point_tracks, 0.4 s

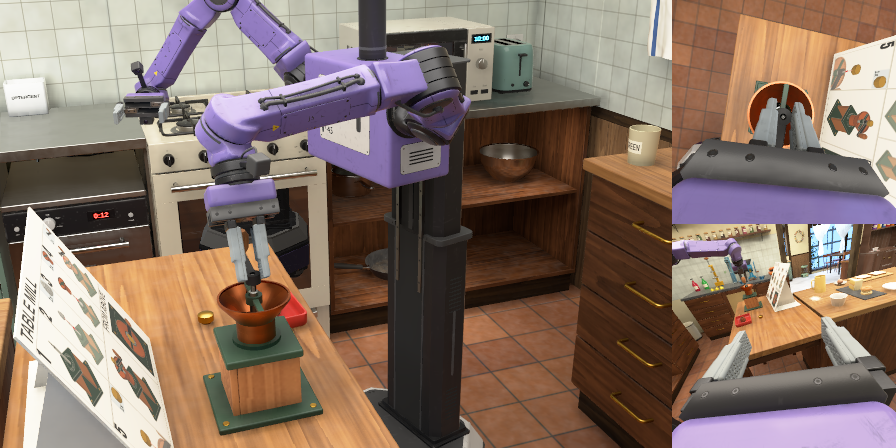R -466 -254 1799, 7 43 -90, -100 3 -7, 94. L -115 65 1053, 18 98 -11, -95 14 -29, 21. Base. Camera 650, -2 -93 -36
0: (145.8, 101.4, 1.907)
1: (162.6, 115.0, 1.803)
2: (113.7, 116.3, 1.796)
10: (237.5, 186.0, 1.067)
11: (237.2, 272.6, 1.048)
12: (266.2, 267.9, 1.059)
base: (0.000, 0.000, 0.000)

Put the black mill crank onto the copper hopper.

0: (145.9, 101.4, 1.908)
1: (162.6, 115.0, 1.803)
2: (113.8, 116.2, 1.796)
10: (238.1, 194.2, 1.071)
11: (245.0, 279.3, 1.055)
12: (259.4, 277.0, 1.061)
